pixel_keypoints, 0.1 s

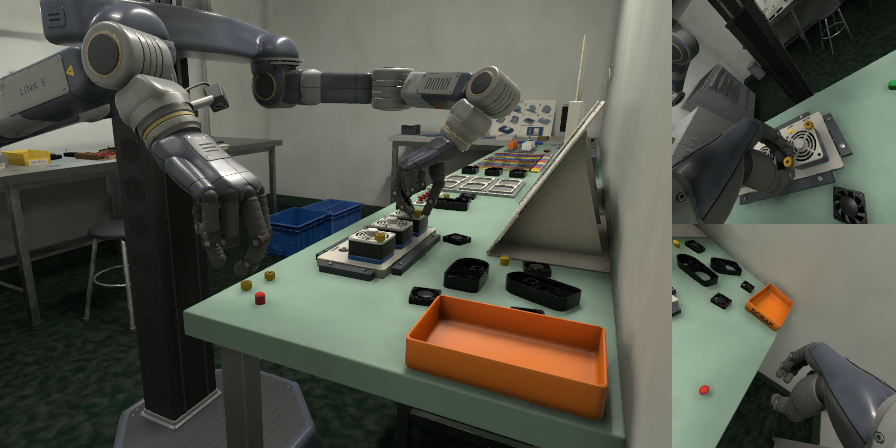R -113 37 511, 0 96 26, 88 13 -46, 23, tips 15 28 125, 23 66 126, 6 66 125, -10 40 66, -21 39 59. L 154 -30 872, -1 97 26, 96 8 -27, 14, tips 14 -32 124, 24 -61 126, 6 -61 124, -10 -43 56, -22 -42 50. Base. Camera 267, 0 -97 -26

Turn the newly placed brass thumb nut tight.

R390384500383546498411554502t500500500i500500500m500500500r500500500l500500500 L584378500592476499571474501t501501500i500498500m500499500r500502504l500501503 B500500500
